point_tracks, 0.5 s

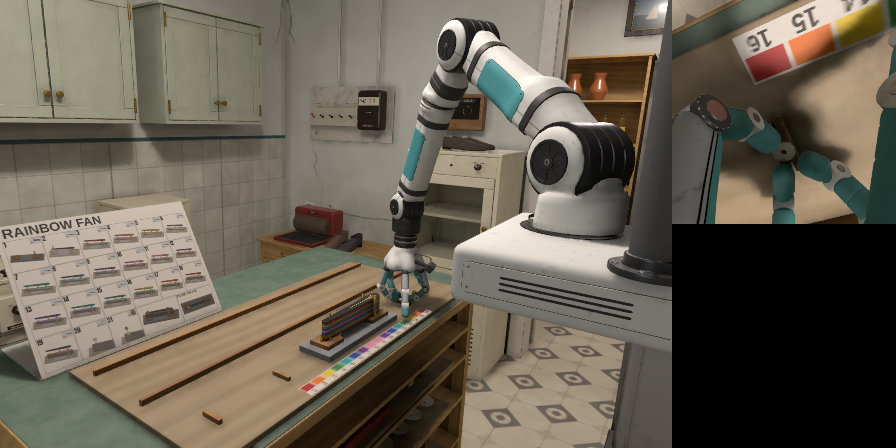R 174 201 1247, -2 98 21, -93 -10 37, 21, tips 0 -18 132, 110 -35 132, 11 15 132, -11 15 132, -109 -36 132. Base. Camera 480, 2 -98 -21
0: (403.5, 255.3, 1.222)
1: (408.8, 300.4, 1.240)
2: (393.5, 297.9, 1.255)
3: (0.000, -0.018, 0.132)
4: (0.110, -0.035, 0.132)
5: (0.011, 0.015, 0.132)
6: (-0.011, 0.015, 0.132)
7: (-0.109, -0.036, 0.132)
base: (0.000, 0.000, 0.000)

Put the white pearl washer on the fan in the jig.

0: (403.4, 255.4, 1.222)
1: (407.1, 300.2, 1.241)
2: (395.0, 298.2, 1.253)
3: (0.000, -0.013, 0.131)
4: (0.113, -0.036, 0.129)
5: (0.008, 0.011, 0.131)
6: (-0.008, 0.011, 0.131)
7: (-0.112, -0.036, 0.130)
